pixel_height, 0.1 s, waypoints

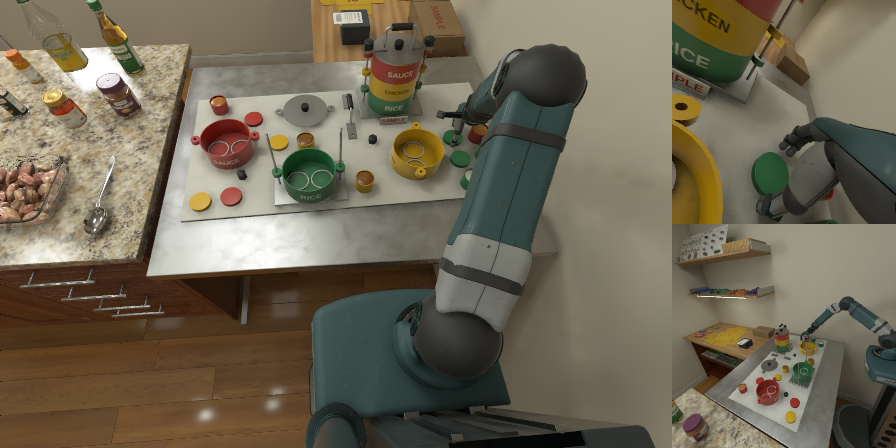R 371 726 702, 0 100 0, 33 0 94, 69, tips 15 4 124, 24 88 125, 7 89 125. Base. Head -4 62. Camera 764, 0 88 47, 100 0 0

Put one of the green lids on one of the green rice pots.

R453135024500500501499t500500500i500500500m500500500 B500500500 E504496
